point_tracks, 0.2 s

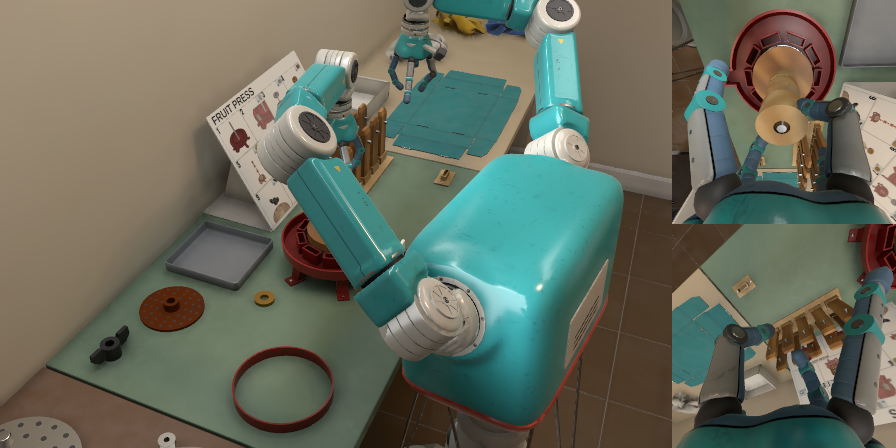R 171 -315 1616, 0 81 59, -98 -11 15, 32, tips 0 -23 123, 92 0 112, 0 23 123, -96 0 108. L 1 -110 1419, 0 81 59, -94 21 -28, 43, tips 0 26 122, 75 0 122, 0 -30 122, -75 0 122. Base. Camera 1760, 0 -81 -59
0: (413.6, 34.1, 1.546)
1: (421.4, 85.8, 1.612)
2: (398.8, 83.9, 1.620)
3: (0.000, -0.023, 0.123)
4: (0.092, 0.000, 0.112)
5: (0.000, 0.023, 0.123)
6: (-0.096, 0.000, 0.108)
10: (335.2, 114.2, 1.348)
11: (320.7, 170.9, 1.410)
12: (349.9, 165.1, 1.428)
13: (0.000, 0.026, 0.122)
14: (0.075, 0.000, 0.122)
15: (0.000, -0.030, 0.122)
16: (-0.075, 0.000, 0.122)
base: (0.000, 0.000, 0.000)

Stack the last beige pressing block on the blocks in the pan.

0: (413.7, 34.1, 1.545)
1: (421.4, 85.8, 1.612)
2: (398.7, 83.9, 1.620)
4: (0.096, 0.000, 0.108)
5: (0.000, 0.023, 0.124)
10: (335.5, 121.0, 1.357)
11: (324.5, 176.3, 1.421)
12: (346.6, 171.9, 1.434)
13: (0.000, -0.007, 0.101)
15: (0.000, 0.018, 0.086)
